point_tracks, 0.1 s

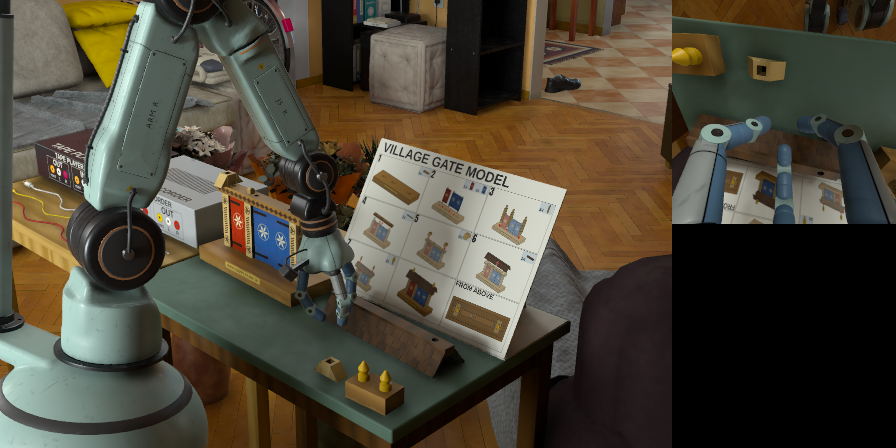R 0 147 1573, 17 92 36, -35 -29 89, 35, tips 0 -26 146, 22 13 146, -22 13 146. Base. Camera 812, -1 -92 -38
0: (322.4, 245.9, 1.530)
1: (341.1, 317.2, 1.549)
2: (329.6, 305.0, 1.598)
3: (0.000, -0.026, 0.146)
4: (0.022, 0.013, 0.146)
5: (-0.022, 0.013, 0.146)
base: (0.000, 0.000, 0.000)

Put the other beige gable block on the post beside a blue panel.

0: (328.7, 251.8, 1.515)
1: (339.4, 324.6, 1.538)
2: (331.8, 309.3, 1.588)
